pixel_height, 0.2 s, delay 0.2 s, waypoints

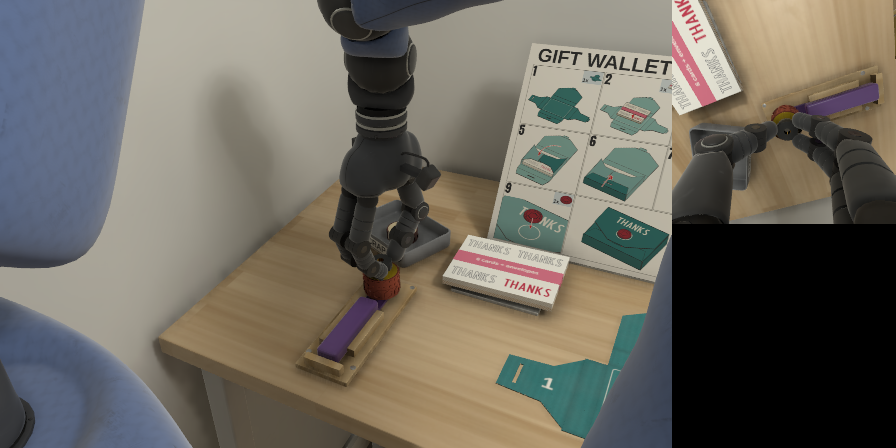R 35 481 682, 0 100 0, -79 0 -61, 19, tips 0 -20 176, 15 20 177, -15 22 178. Camera 553, -3 53 85, 100 6 0

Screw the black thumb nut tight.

R383234102501475500524t500482500i500517500m500516500
